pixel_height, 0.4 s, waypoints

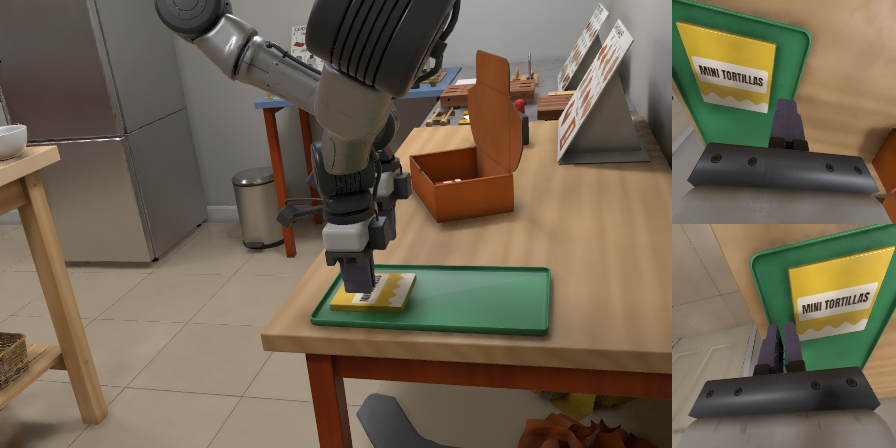R -16 405 847, 2 100 7, 29 -7 95, 6. L 28 394 994, -2 100 -6, 30 7 95, 0. Base. Camera 469, -4 35 94, 99 12 0

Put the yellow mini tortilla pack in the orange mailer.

R360283059500500500494 L383242058500500500500 B500500500
